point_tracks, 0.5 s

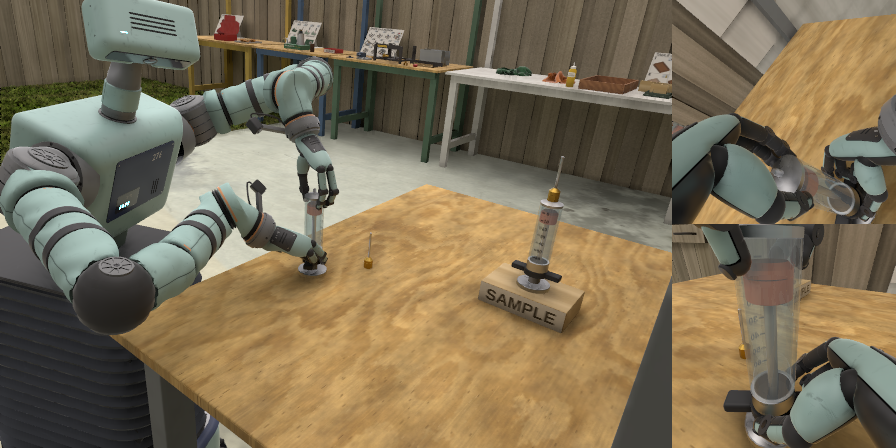R -46 65 981, 32 44 84, 86 24 -45, 19, tips 14 18 104, 14 61 105, 5 38 52. L -40 -44 937, -6 91 40, -69 -33 65, 28, tips 13 -19 104, 20 -60 105, 4 -59 105. Base. Camera 480, 5 -92 -39
0: (286.0, 230.4, 0.880)
1: (302.5, 254.5, 0.989)
2: (319.5, 260.1, 0.972)
3: (0.014, 0.018, 0.104)
4: (0.014, 0.061, 0.105)
5: (0.005, 0.038, 0.052)
10: (315.9, 133.7, 0.889)
11: (304.6, 194.7, 0.952)
12: (322.0, 202.6, 0.921)
13: (0.013, -0.019, 0.104)
14: (0.020, -0.060, 0.105)
15: (0.004, -0.059, 0.105)
base: (0.000, 0.000, 0.000)

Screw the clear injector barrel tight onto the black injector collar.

0: (286.3, 231.2, 0.881)
1: (305.9, 256.3, 0.987)
2: (316.2, 259.7, 0.976)
3: (0.016, 0.050, 0.092)
4: (0.018, 0.028, 0.092)
10: (316.7, 133.4, 0.889)
11: (317.6, 195.5, 0.951)
12: (310.7, 201.2, 0.923)
13: (0.014, -0.038, 0.099)
14: (0.019, -0.050, 0.103)
15: (0.005, -0.050, 0.102)
